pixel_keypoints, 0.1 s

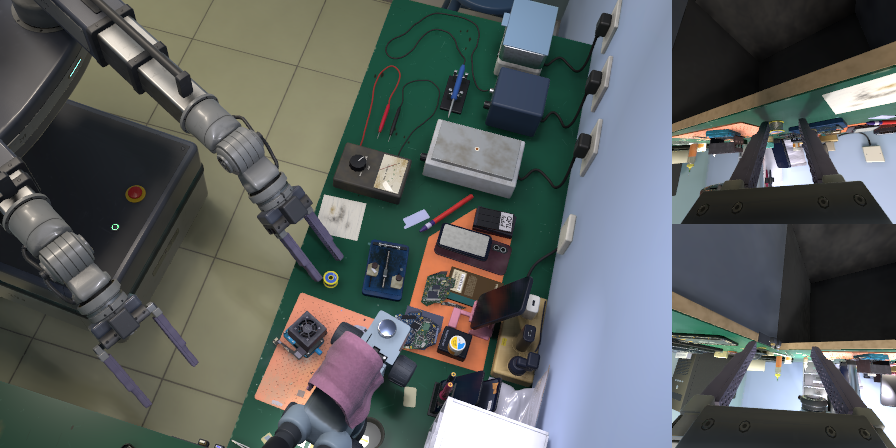R -259 238 1153, 56 79 24, 70 -61 36, 80. L -18 68 1267, 57 77 29, 67 -64 38, 42. Camera 1157, 3 -48 -87

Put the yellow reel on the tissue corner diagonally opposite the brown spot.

L447475501496546496481568504
